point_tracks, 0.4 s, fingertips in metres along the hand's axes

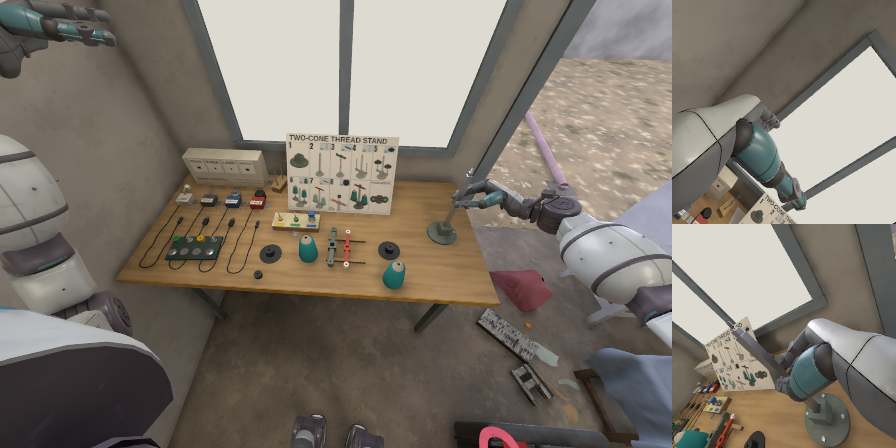R 410 -79 801, -92 21 34, 7 -76 64, 8, tips 21 43 153, 29 70 155, 5 71 154. L -429 -362 441, 83 -32 45, 53 69 -49, 85, tips 21 14 152, 22 -129 153, 8 -55 93. Base. Camera 752, 0 -63 -78
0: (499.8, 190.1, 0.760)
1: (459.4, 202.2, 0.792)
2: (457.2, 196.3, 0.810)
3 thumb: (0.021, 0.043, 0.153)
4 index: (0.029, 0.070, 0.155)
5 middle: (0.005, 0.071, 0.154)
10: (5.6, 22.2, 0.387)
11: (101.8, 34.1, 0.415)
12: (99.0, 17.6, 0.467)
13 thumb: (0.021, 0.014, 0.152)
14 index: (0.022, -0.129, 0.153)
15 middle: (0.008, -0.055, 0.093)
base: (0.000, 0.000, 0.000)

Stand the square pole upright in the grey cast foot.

0: (499.6, 193.0, 0.765)
1: (459.2, 204.1, 0.800)
2: (457.6, 199.9, 0.813)
3 thumb: (0.028, 0.072, 0.141)
4 index: (0.029, 0.049, 0.145)
5 middle: (0.006, 0.064, 0.151)
10: (5.5, 22.2, 0.387)
11: (101.8, 34.1, 0.415)
12: (98.9, 17.7, 0.467)
13 thumb: (0.021, 0.013, 0.152)
14 index: (0.022, -0.130, 0.153)
